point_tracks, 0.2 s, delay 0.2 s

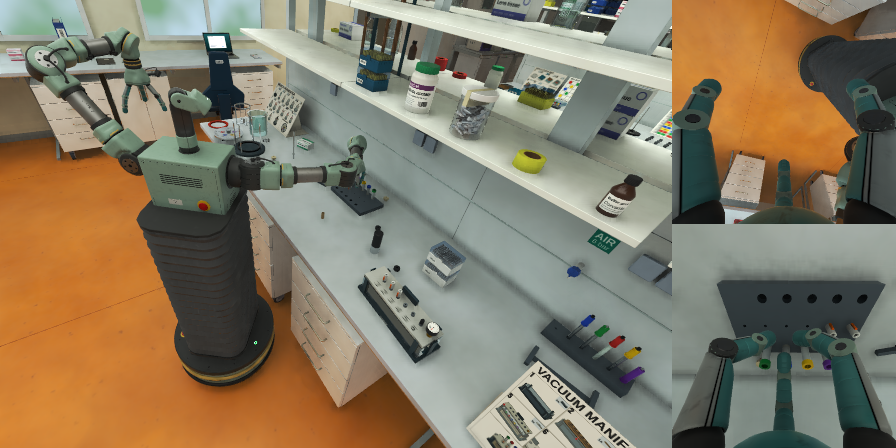R 110 -217 1631, 3 70 71, -9 -71 70, 23, tips 0 -19 146, 17 10 146, -17 10 147. L -813 -505 1294, -11 76 64, 99 13 1, 142, tips 0 82 147, 71 -41 147, -71 -41 147. Base. Camera 1903, 11 -76 -64
0: (355.8, 163.7, 1.545)
1: (356.0, 185.0, 1.615)
2: (354.9, 180.1, 1.646)
3: (0.000, -0.019, 0.146)
4: (0.017, 0.010, 0.146)
5: (-0.017, 0.010, 0.147)
10: (135.2, 74.2, 1.217)
11: (163.0, 107.1, 1.294)
12: (125.1, 101.9, 1.293)
13: (0.000, 0.082, 0.147)
14: (0.071, -0.041, 0.147)
15: (-0.071, -0.041, 0.147)
base: (0.000, 0.000, 0.000)

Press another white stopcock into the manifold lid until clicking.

0: (350.8, 157.9, 1.627)
1: (351.6, 178.2, 1.698)
2: (350.6, 173.5, 1.729)
10: (135.1, 74.2, 1.217)
11: (163.0, 107.1, 1.295)
12: (125.0, 101.9, 1.293)
